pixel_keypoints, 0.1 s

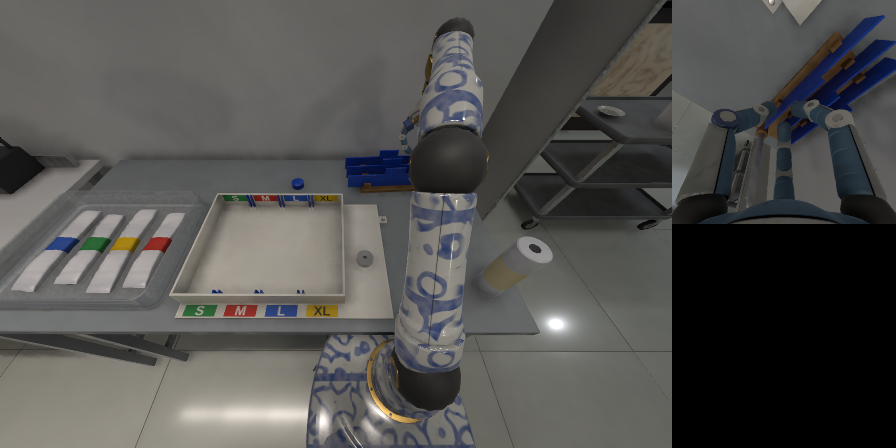R 232 -213 648, 1 58 81, -26 -78 57, 20, tips 0 -18 147, 15 9 147, -15 9 147. Base. Head 0 52. Camera 569, 0 -62 -78

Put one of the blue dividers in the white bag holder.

R582328557573394545567380552t500499500i500500500m500500500 B500500500 E499499
